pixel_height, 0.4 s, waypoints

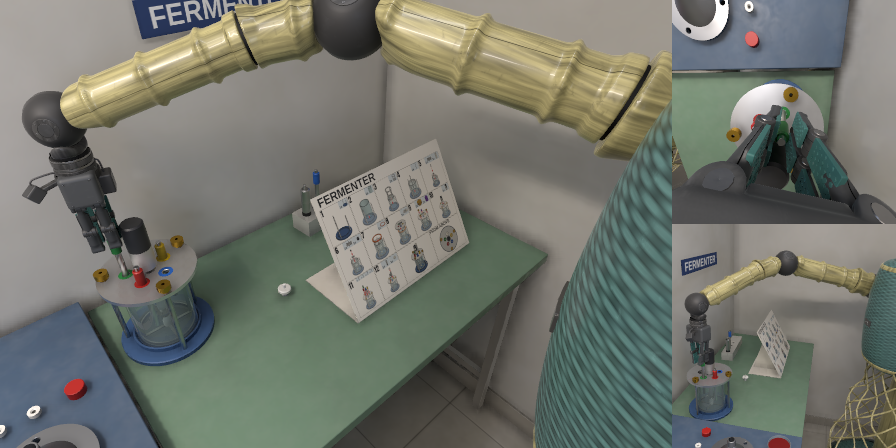R -441 505 655, 1 100 -1, -39 1 92, 17. Base. Camera 784, -1 59 80, 100 2 0

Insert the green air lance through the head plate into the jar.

R113259225500500500483 B500500500
